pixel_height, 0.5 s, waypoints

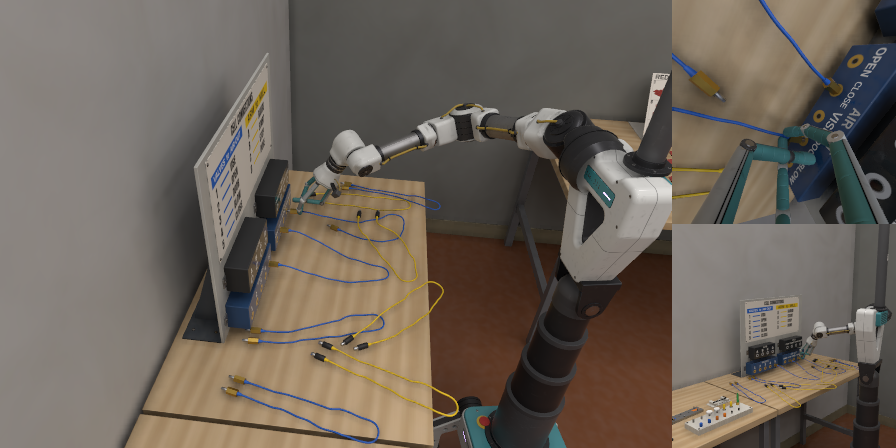R -82 1003 1367, -50 87 6, -86 -50 11, 24, tips 0 41 169, 7 1 198, -7 1 198. Base. Camera 1052, 2 61 79, 100 -3 0

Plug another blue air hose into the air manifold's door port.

R298210048500500500520t500500500i471498488m529497488 B500500500
